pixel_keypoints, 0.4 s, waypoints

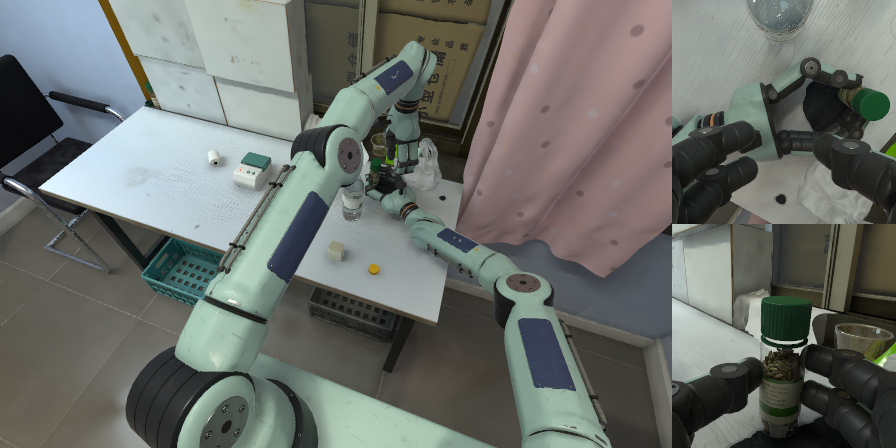R 137 -161 1141, -46 -66 60, 89 -36 28, 25, tips 0 -25 177, 15 22 178, -15 22 177. L 173 -180 975, 0 62 79, -30 -75 59, 43, tips 0 34 176, 15 -32 178, -15 -32 178. Camera 852, 0 -62 -78

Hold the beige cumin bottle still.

R558460504532432503546425506t500499500i500501500m500501500 L565354500554395502564419497t500500500i500500500m500500500
